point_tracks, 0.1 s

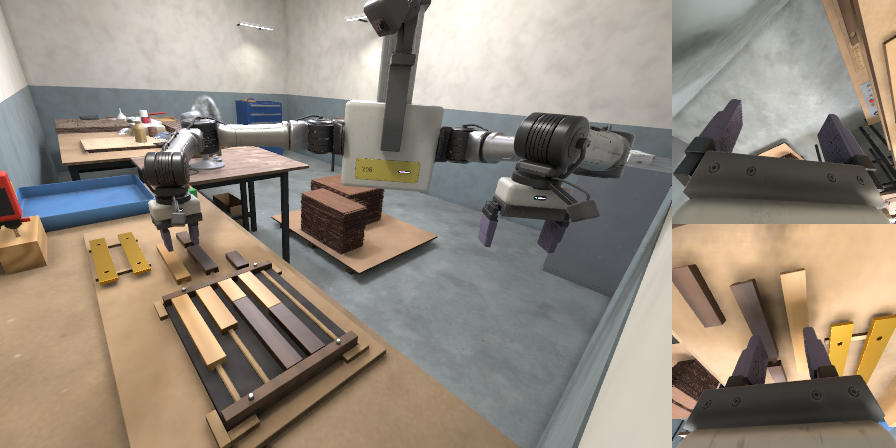R -367 40 713, -5 91 41, -76 23 -61, 46. L 318 27 530, -5 91 41, -99 -9 8, 94. Base. Camera 436, 5 -91 -41
0: (171.7, 191.6, 0.664)
1: (195.0, 236.2, 0.733)
2: (165.2, 243.6, 0.693)
10: (537.4, 171.8, 0.481)
11: (481.9, 235.3, 0.535)
12: (549.0, 241.5, 0.526)
base: (0.000, 0.000, 0.000)

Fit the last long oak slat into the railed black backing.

0: (160.0, 189.2, 0.693)
1: (183.4, 232.3, 0.762)
2: (154.2, 239.2, 0.722)
